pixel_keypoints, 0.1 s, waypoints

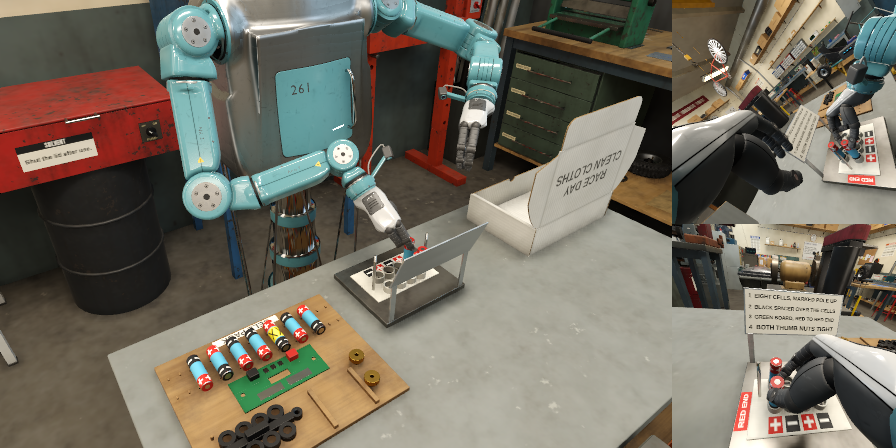R 150 37 1051, 56 63 53, 16 55 -82, 6, tips 17 32 124, 17 61 125, 7 44 63. L 267 -127 1044, -10 97 20, 23 -17 96, 30, tips 15 -24 124, 24 -69 125, 6 -69 125. Base. Camera 1557, 0 -83 -55

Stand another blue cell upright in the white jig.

R541469499568521497571528502t502520493i502482492m500500500 L635320500626407497626408502t500500499i500500500m500501500 B500500500
